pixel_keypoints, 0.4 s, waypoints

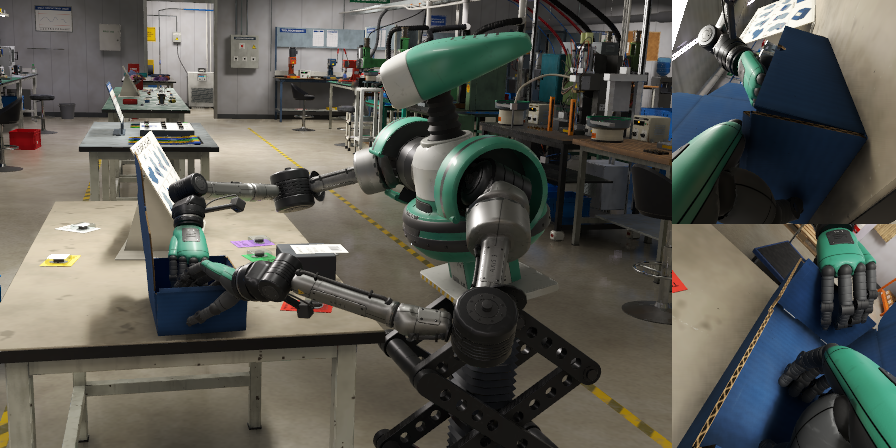R -275 141 1624, -7 98 19, 24 20 -95, 54, tips 15 13 124, 21 84 125, 4 80 125, -13 81 121, -28 83 109. L -252 156 1455, -75 63 21, 25 57 -78, 18, tips 15 -31 125, 23 -62 123, 4 -65 123, -14 -65 119, -28 -76 109. Base. Camera 494, 3 -98 -20

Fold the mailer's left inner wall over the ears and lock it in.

R361532502359610505362629501t501496500i501506501m500500501r500500500l500500500 L404584504355651510355639500t503468488i499511496m500506497r501512495l501500500 B500500500
